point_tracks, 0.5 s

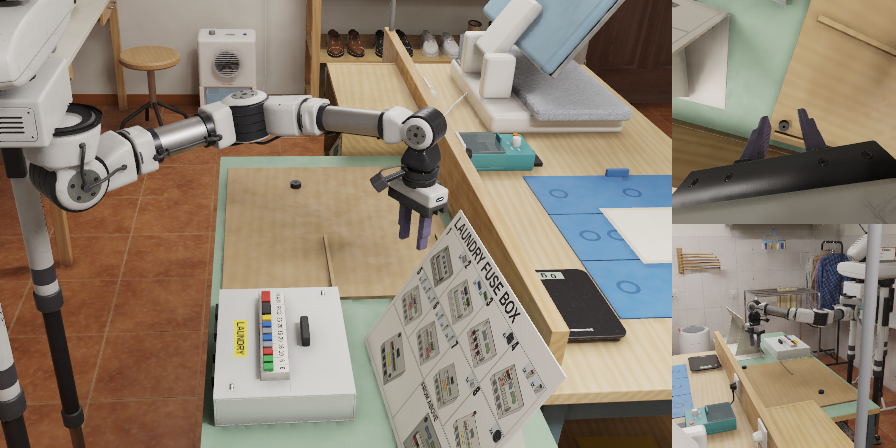R 147 26 1462, -4 87 49, -62 -41 67, 38. Base. Camera 881, 4 -87 -50
0: (417.8, 180.2, 1.403)
1: (422.8, 243.2, 1.442)
2: (401.9, 230.3, 1.482)
base: (0.000, 0.000, 0.000)

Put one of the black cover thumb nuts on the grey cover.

0: (450.5, 201.9, 1.459)
1: (452.5, 262.5, 1.496)
2: (436.1, 248.1, 1.541)
